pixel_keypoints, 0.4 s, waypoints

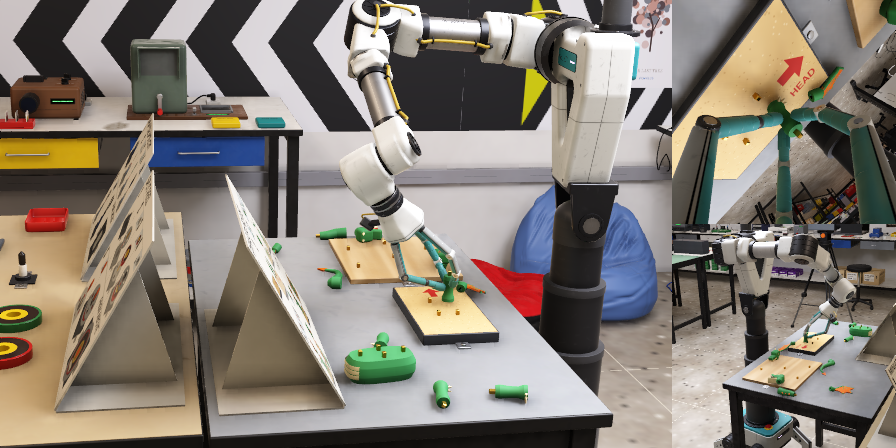R 207 112 1878, 54 71 46, 74 -65 14, 12, tips 0 -8 197, 13 8 199, -12 7 199. Base. Camera 709, 3 -96 -29

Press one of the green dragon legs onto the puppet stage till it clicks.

R576531503597611502617583503t500509497i451487473m548488474
